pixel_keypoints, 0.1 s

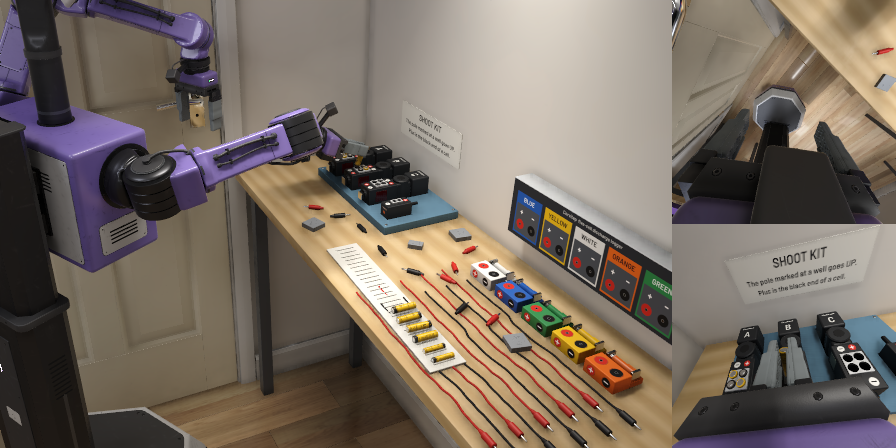R 64 -195 1831, 84 13 53, 43 44 -79, 13. L -328 -251 1701, -2 88 48, 81 29 -50, 94. Base. Camera 823, 1 -88 -48

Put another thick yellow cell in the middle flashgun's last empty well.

R484379502522387498526390504 L360271500 B500500500
